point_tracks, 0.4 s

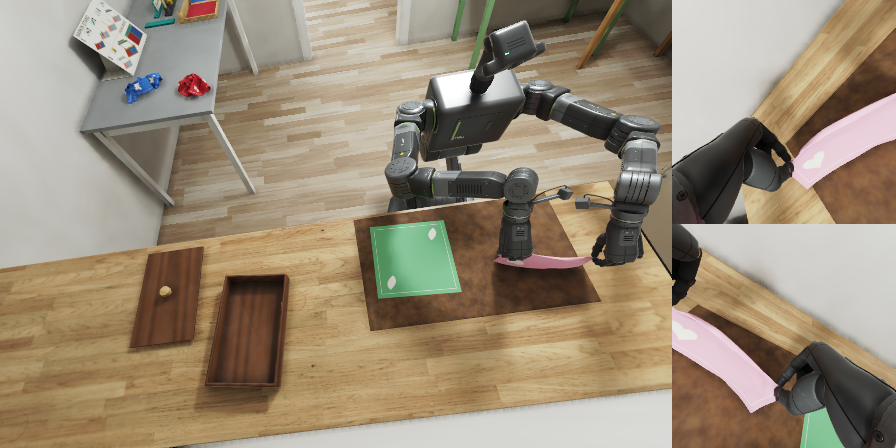R 488 79 895, 19 39 90, -1 92 -39, 0, tips 15 38 123, 17 52 124, 7 45 63, -10 43 56, -22 42 51. L 697 90 864, 21 38 90, 4 -92 38, 0, tips 15 -38 123, 17 -52 124, 6 -45 63, -11 -43 56, -22 -42 51. Base. Camera 981, -11 -49 -86
0: (525.8, 236.3, 0.787)
1: (510.3, 248.1, 0.899)
2: (511.8, 254.9, 0.891)
3: (0.015, 0.038, 0.123)
4: (0.017, 0.052, 0.124)
5: (0.007, 0.045, 0.063)
6: (-0.010, 0.043, 0.056)
7: (-0.022, 0.042, 0.051)
10: (622.2, 241.9, 0.756)
11: (594.5, 253.1, 0.867)
12: (596.6, 260.3, 0.860)
13: (0.015, -0.038, 0.123)
14: (0.017, -0.052, 0.124)
15: (0.006, -0.045, 0.063)
16: (-0.011, -0.043, 0.056)
17: (-0.022, -0.042, 0.051)
base: (0.000, 0.000, 0.000)

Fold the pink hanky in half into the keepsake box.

0: (533.1, 214.8, 0.794)
1: (522.9, 232.6, 0.899)
2: (523.2, 239.1, 0.891)
3: (0.016, 0.044, 0.121)
4: (0.017, 0.047, 0.122)
5: (0.007, 0.044, 0.063)
6: (-0.010, 0.042, 0.056)
7: (-0.021, 0.042, 0.051)
10: (630.5, 243.9, 0.735)
11: (610.7, 259.7, 0.837)
12: (611.2, 266.9, 0.829)
13: (0.016, -0.043, 0.121)
14: (0.018, -0.049, 0.122)
